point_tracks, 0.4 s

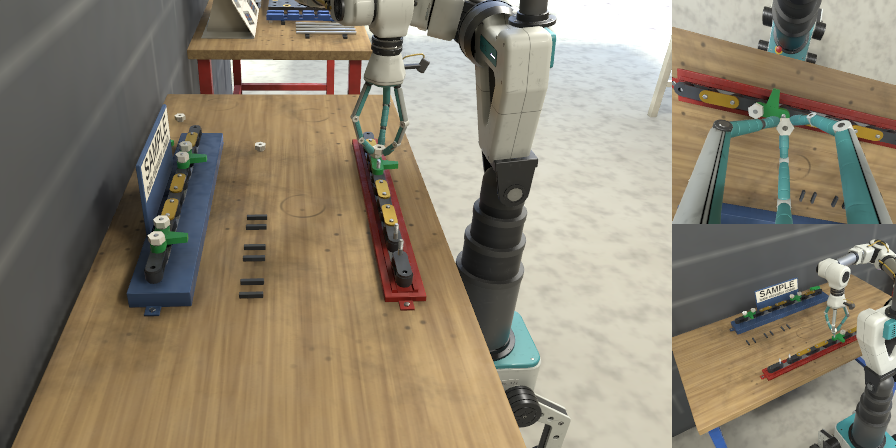R 91 -160 1324, -3 84 54, -22 52 -83, 18, tips 0 -13 199, 14 8 199, -15 9 199. Base. Camera 666, 3 -85 -53
0: (382.6, 91.8, 1.259)
1: (380.2, 142.8, 1.340)
2: (377.2, 150.5, 1.308)
3: (0.000, -0.013, 0.199)
4: (0.014, 0.008, 0.199)
5: (-0.015, 0.009, 0.199)
base: (0.000, 0.000, 0.000)

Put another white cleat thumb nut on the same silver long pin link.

0: (383.0, 94.5, 1.262)
1: (380.0, 146.8, 1.336)
2: (378.1, 151.5, 1.316)
3: (0.000, 0.003, 0.193)
4: (-0.009, -0.005, 0.189)
5: (0.007, -0.004, 0.189)
